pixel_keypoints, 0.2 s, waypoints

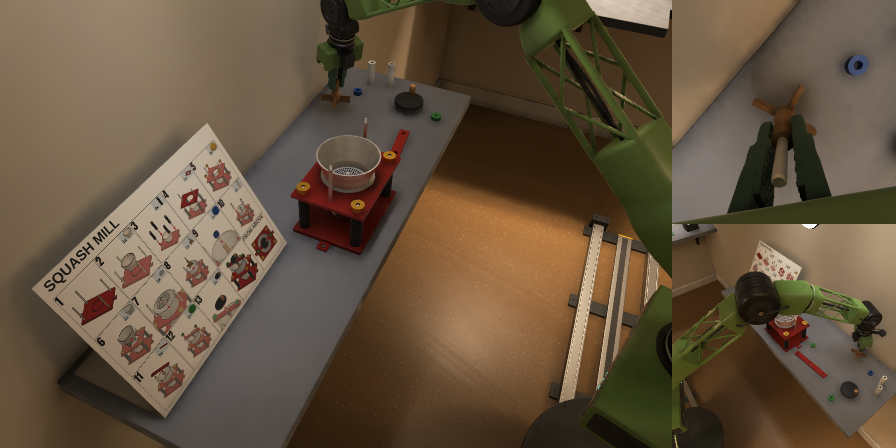R -1 -363 1443, -9 59 80, 83 -40 39, 16. Base. Camera 855, 1 -70 -72

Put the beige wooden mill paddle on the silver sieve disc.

R510229465502291469509287465 B500500500
